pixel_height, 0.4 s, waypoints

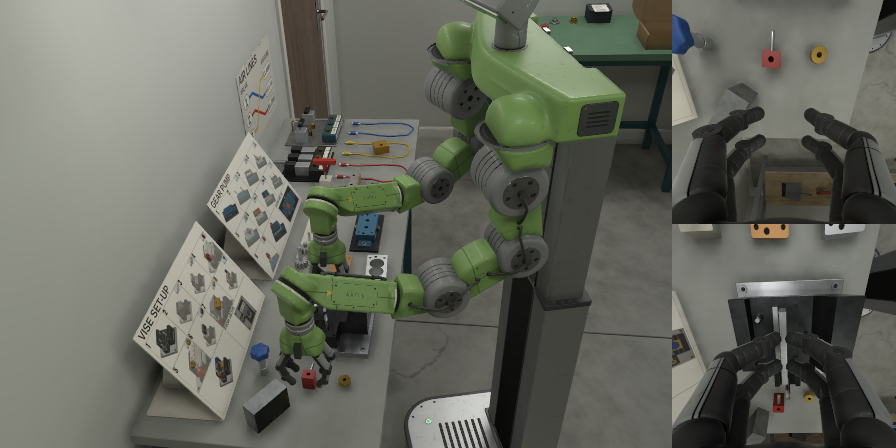R -93 1066 1197, -1 100 0, 99 1 -17, 2, tips 18 -9 146, 18 9 146, -18 9 146, -18 -9 146. L -140 1063 902, 0 100 0, 99 0 -16, 43, tips 18 30 147, 18 -30 147, -18 -30 147, -18 30 147. Base. Camera 1196, -4 59 81, 100 7 0

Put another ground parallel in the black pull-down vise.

R338294097500499499498t500513494i500481490m500481490r500519490 L306374133500500500500t500500500i500500500m500500500r500500500 B500500500
